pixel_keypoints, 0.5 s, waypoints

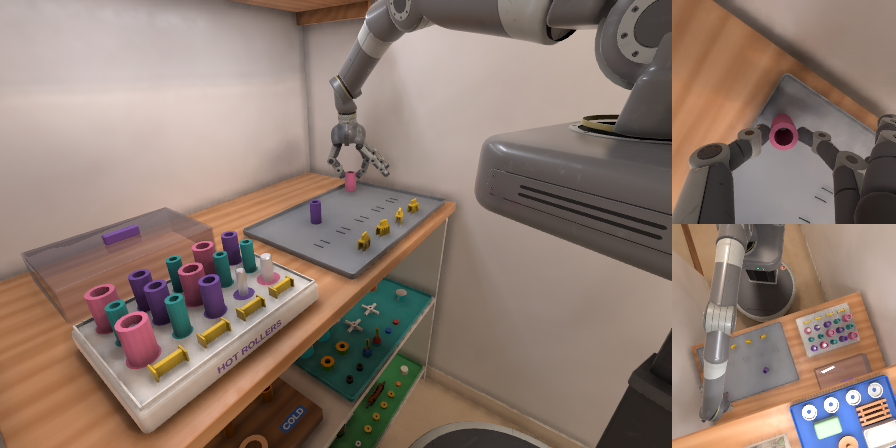R 50 -180 1117, 8 81 58, 99 1 -14, 33, tips 0 -30 176, 30 121 161, 0 26 178, -30 121 160. Base. Camera 392, -2 -90 -43

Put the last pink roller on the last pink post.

R508348432504402436515402438t500514496i500485510m500479493r500486511 B500500500
